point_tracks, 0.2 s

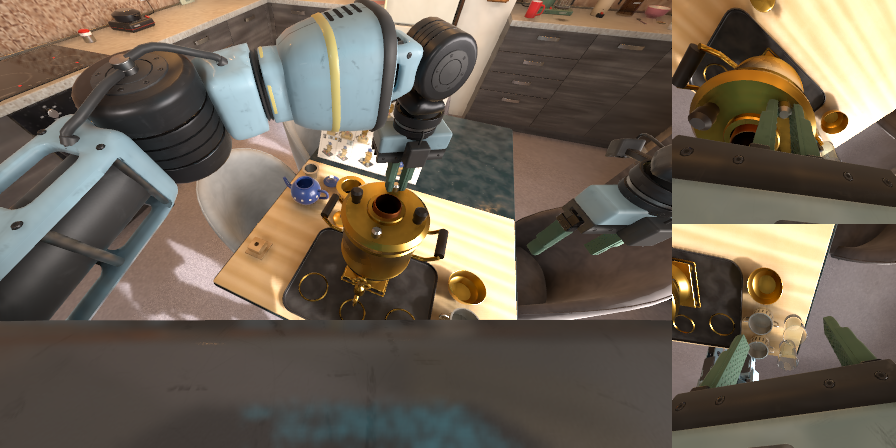R 383 37 372, 1 58 81, 100 0 0, 88. L 119 -80 444, 0 58 82, 99 -9 7, 16. Base. Head 0 54. Camera 1377, 0 -58 -81
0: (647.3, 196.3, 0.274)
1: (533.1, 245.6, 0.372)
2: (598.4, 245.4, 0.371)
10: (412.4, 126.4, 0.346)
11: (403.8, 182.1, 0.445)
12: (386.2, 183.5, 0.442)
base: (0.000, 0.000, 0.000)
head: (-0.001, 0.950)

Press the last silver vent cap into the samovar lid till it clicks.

0: (648.1, 196.3, 0.273)
1: (533.5, 245.6, 0.371)
2: (599.0, 245.5, 0.371)
10: (412.9, 125.0, 0.344)
11: (400.2, 181.6, 0.442)
12: (390.3, 182.3, 0.441)
